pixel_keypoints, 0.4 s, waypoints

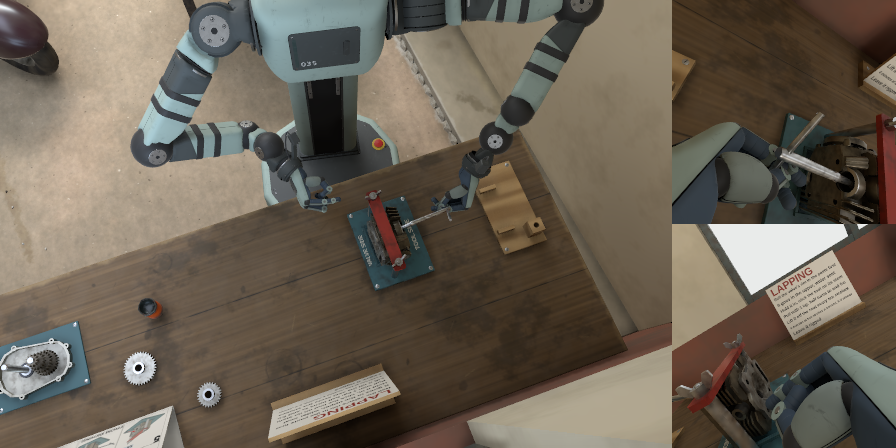R 1 -57 1315, 98 20 9, -16 94 -29, 0, tips 17 37 67, 15 40 104, 5 37 62, -8 34 55. L 222 -37 1286, -91 38 20, -42 -75 -51, 0, tips 12 -52 97, 18 -36 103, 4 -24 95, -9 -37 46. Base. Camera 1335, -2 -31 -95

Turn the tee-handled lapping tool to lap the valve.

R448446500t500500500i500499500m500500500r500500500 L650441492598472489598472496t507480484i496515491m499501499r500500500 B500500500
